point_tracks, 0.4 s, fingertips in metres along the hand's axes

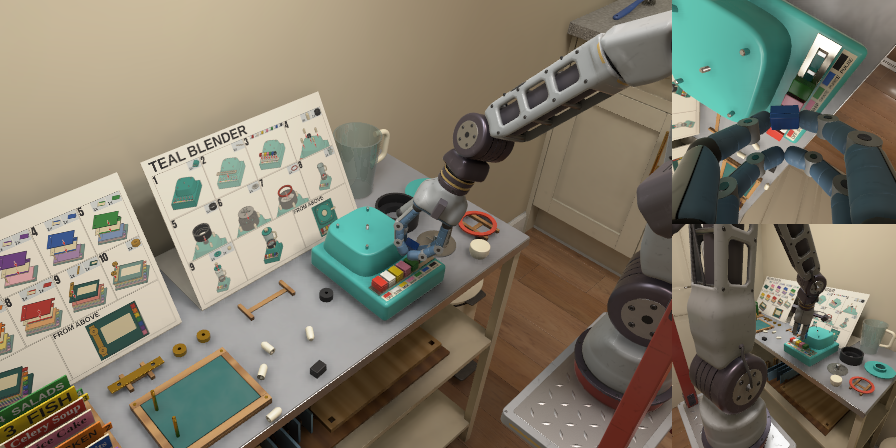R 138 43 1207, -42 74 53, 86 51 -3, 21, tips 18 -17 147, 18 20 147, -18 8 143, -18 -7 143. Base. Camera 924, 2 -77 -63
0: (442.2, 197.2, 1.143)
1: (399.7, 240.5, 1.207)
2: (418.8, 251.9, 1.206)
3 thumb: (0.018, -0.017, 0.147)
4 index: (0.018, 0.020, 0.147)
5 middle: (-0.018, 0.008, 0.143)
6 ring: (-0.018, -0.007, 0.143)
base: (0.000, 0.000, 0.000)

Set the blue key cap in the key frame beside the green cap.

0: (455.4, 199.6, 1.184)
1: (412.6, 241.2, 1.244)
2: (422.3, 250.8, 1.236)
3 thumb: (0.018, -0.011, 0.145)
4 index: (0.018, 0.011, 0.144)
5 middle: (-0.018, 0.012, 0.144)
6 ring: (-0.018, -0.012, 0.144)
